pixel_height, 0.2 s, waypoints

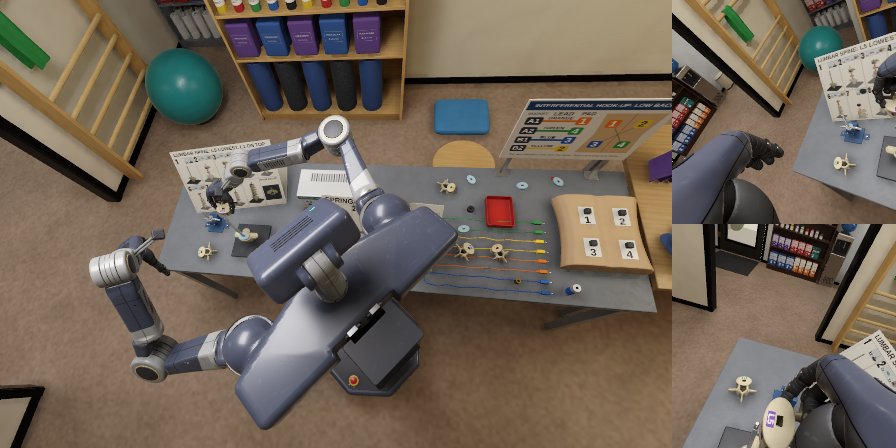R -534 1000 520, -12 93 -34, -96 -1 30, 31, tips 15 14 124, 15 76 125, 6 44 63, -10 42 56, -22 42 51. L -617 822 287, 0 100 0, 68 0 -73, 96, tips 15 12 123, 21 -106 124, 4 -106 125, -13 -107 122, -28 -104 102. Base. Camera 1305, -12 91 40, 99 14 0

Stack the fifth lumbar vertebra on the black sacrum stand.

R220211304502500501485t501520497i502482496m500500500r500499500l501499501 L155257484500500500500 B500500500
